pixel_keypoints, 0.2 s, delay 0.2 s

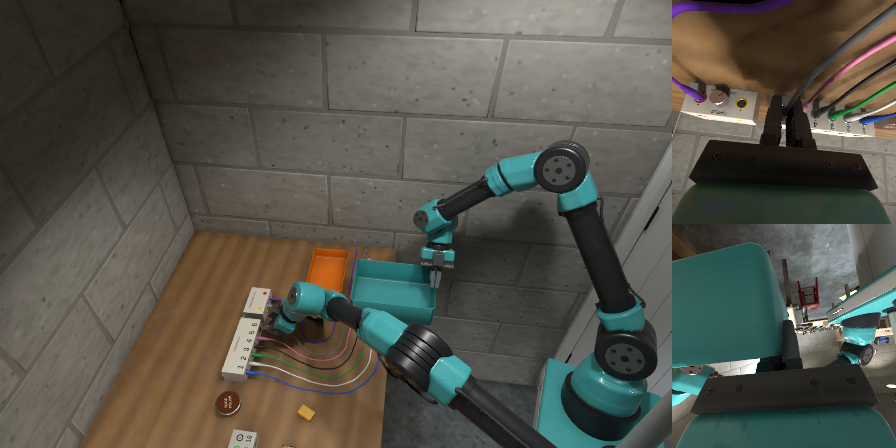R 292 175 1386, -9 99 6, 99 9 -12, 3. L -180 305 1376, -52 55 65, -17 68 -71, 10. Camera 2021, -2 -73 -68

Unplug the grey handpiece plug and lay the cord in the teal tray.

R601527500594586499599587500 L464603447441628457444619452
